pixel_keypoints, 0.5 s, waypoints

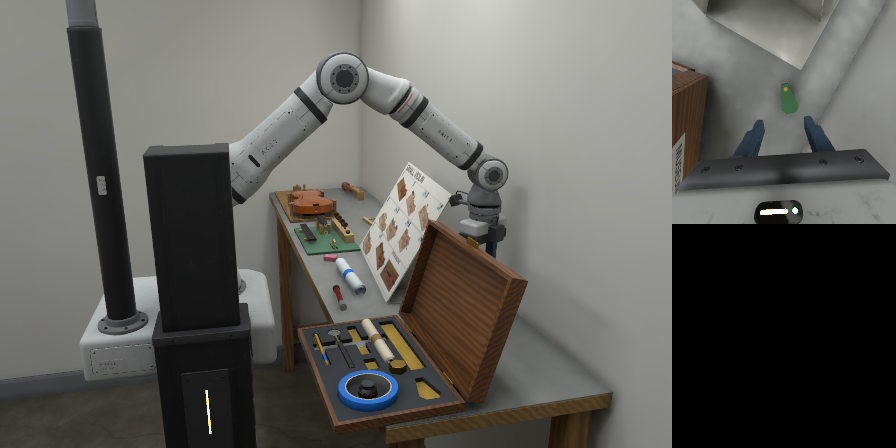R 324 103 1283, 0 96 29, 77 -18 61, 57. Base. Camera 582, -1 -96 -29

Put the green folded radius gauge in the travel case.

R646546526631625528653612523 B500500500
